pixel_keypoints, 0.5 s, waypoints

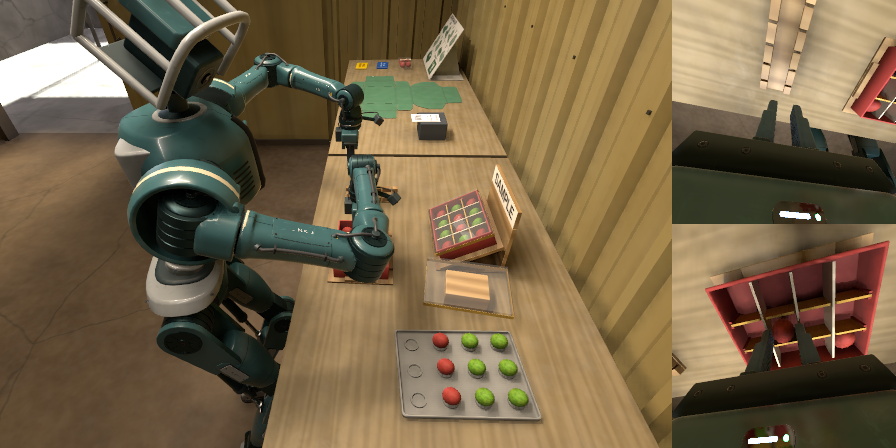R 71 27 1061, 4 79 61, -9 61 -79, 32. L 47 -195 1215, 3 79 62, -9 62 -78, 20. Base. Camera 746, -4 -78 -62

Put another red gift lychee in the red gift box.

R525460499525502505524525494 L513353500514411500514402500 B500500500
